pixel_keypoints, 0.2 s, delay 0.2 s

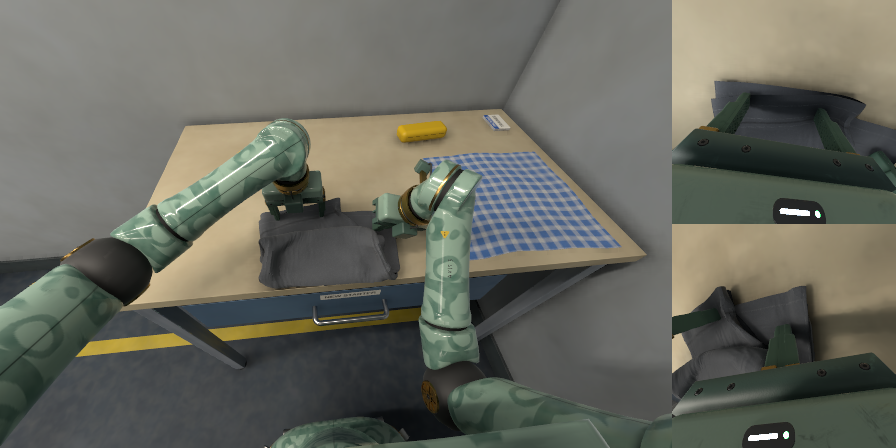R 94 4 566, -35 25 90, 93 14 33, 0. L -84 -26 585, -1 45 89, 99 -9 6, 90. Base. Head -6 52. Camera 1266, 0 -62 -78

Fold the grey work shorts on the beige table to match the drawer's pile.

R575479505537502504545504504 L455438500488481501438488500 B500500500
